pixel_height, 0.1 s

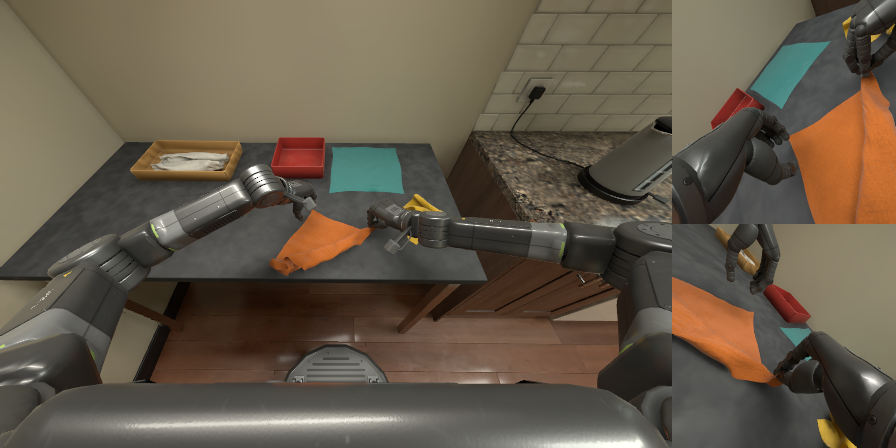R 112 552 417, -20 94 28, -55 -34 77, 0, tips 12 46 123, 21 47 125, 8 54 127, -13 47 122, -28 49 109. L -91 516 438, 2 100 4, -44 4 -90, 34, tips 15 -22 124, 21 -71 125, 4 -72 125, -13 -72 122, -27 -74 109. Base. Head 0 53. Camera 593, 0 80 60, 100 0 0

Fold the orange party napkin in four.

R371223040500500500501t508532482i497482490m497486492r500501500l501500501 L309209060498511501499t500500500i500500500m500499500r500500500l500500500 B500500500
